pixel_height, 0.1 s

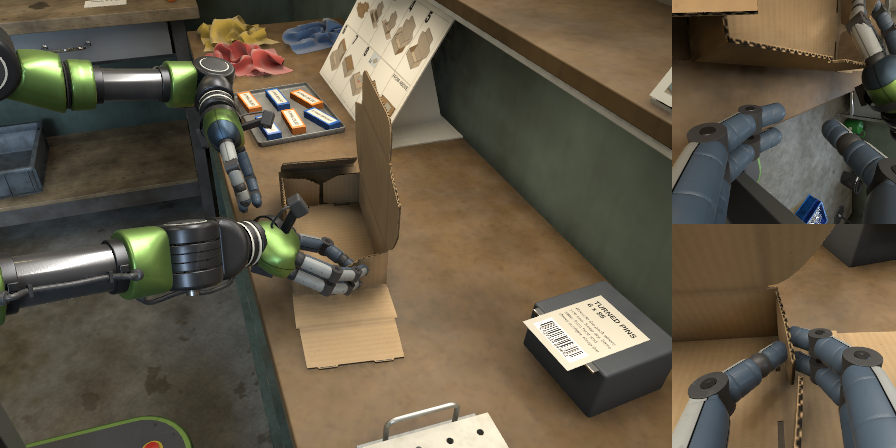R 21 516 587, 90 43 8, 12 -7 -99, 0, tips 0 -5 144, 12 10 147, -12 10 147. L -141 498 735, 34 71 -62, 1 -66 -75, 31, tips 0 40 147, 12 -8 147, -12 -9 147. Base. Camera 554, 0 60 80, 100 0 0

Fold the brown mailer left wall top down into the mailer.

R352269037499501497501t500509496i500489495m500489496 L249174060503497506499t500500500i500499500m500500500 B500500500
